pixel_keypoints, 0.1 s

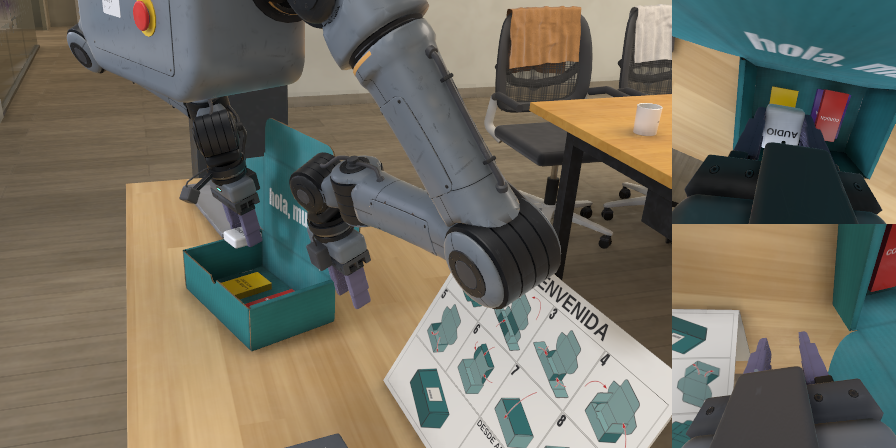R 27 108 1160, 24 81 54, -53 -36 77, 40. L -167 16 1356, 18 83 53, 58 35 -74, 47. Base. Camera 706, 2 -91 -42

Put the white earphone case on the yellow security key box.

R498510500 L394435502418526504402508500 B500500500
